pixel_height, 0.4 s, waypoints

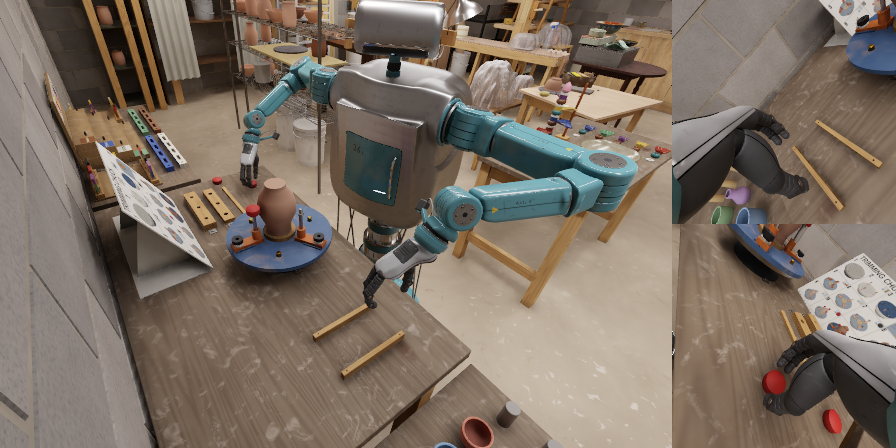R -302 675 1143, 0 100 0, -24 0 -97, 44, tips 15 17 124, 24 76 125, 6 77 125. L 125 533 465, -1 100 1, 90 0 44, 64, tips 15 -7 124, 24 -86 126, 6 -86 126. Base. Camera 706, 2 61 79, 100 -3 0

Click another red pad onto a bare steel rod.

R251181018500500500489t500504500i500493500m500492500 L387292172500500500499t500499500i500500500m500499500
